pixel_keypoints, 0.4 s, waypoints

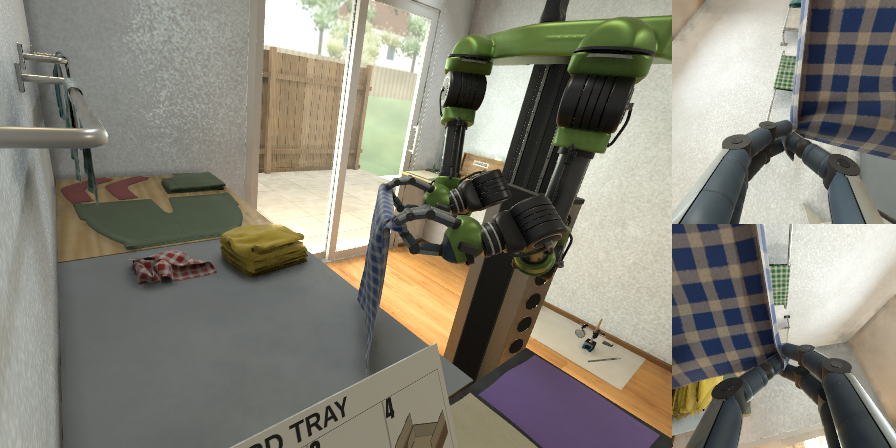R 133 -85 846, -96 -29 -5, 29 -89 -36, 0, tips 0 -6 146, 12 6 148, -12 0 146. L 119 -3 634, -96 -29 -4, -28 89 35, 0, tips 0 6 144, 12 0 146, -12 -4 147. Base. Camera 1382, 12 -93 -36

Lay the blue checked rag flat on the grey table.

R545494529498502547497491547t500533478i500473484m500476485 L552557539489566561489553562t500470480i500524485m500526485 B500500500
